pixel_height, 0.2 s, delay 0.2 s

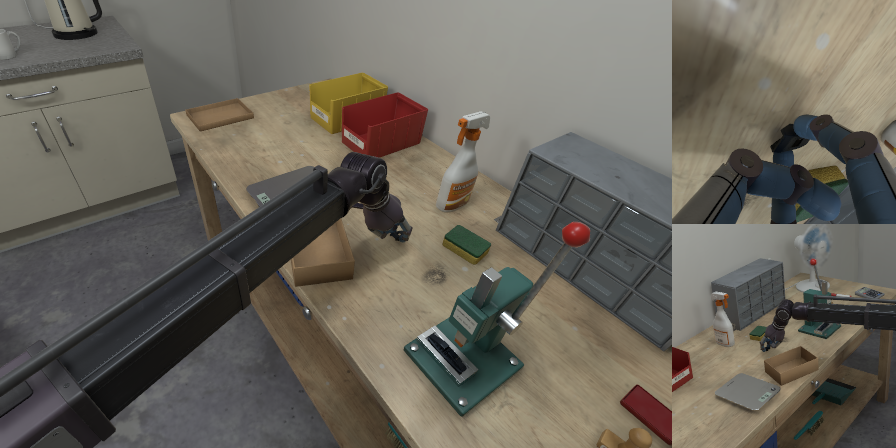R 164 646 688, 39 89 24, 74 -46 49, 28, tips 0 29 102, 16 8 150, -17 9 151. Camera 673, 3 67 75, 100 -4 0

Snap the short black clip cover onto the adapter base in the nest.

R401242034503527494486t500500500i497499499m503499499
